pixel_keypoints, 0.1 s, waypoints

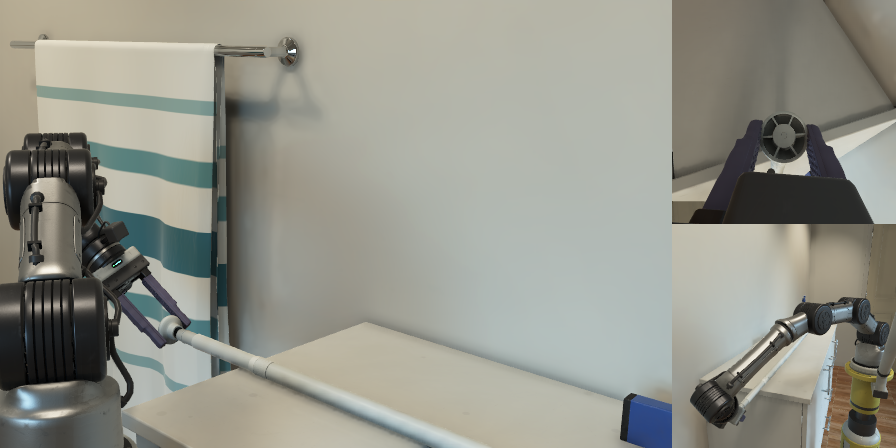R -250 160 1253, 69 72 -11, 63 -52 58, 38. Camera 447, 1 -98 -22

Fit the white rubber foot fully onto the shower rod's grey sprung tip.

R283571501322671502347641499
